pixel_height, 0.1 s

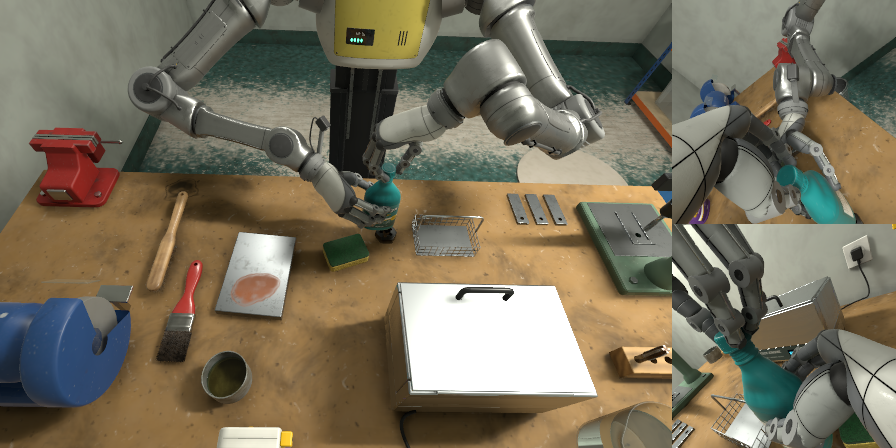R 114 585 486, 87 47 14, 16 0 -99, 41, tips 14 22 134, 24 80 135, 6 80 135, -11 77 132. L 119 482 485, 0 100 0, 100 0 -1, 20, tips 15 -31 134, 26 -68 136, 6 -67 136, -11 -60 131. Camera 721, 3 81 58, 100 -3 0

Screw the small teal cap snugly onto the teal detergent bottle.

R379199138500500500485t500544482i498474492m500485496r500493499 L388168235500500500485t502460482i495533483m501516493
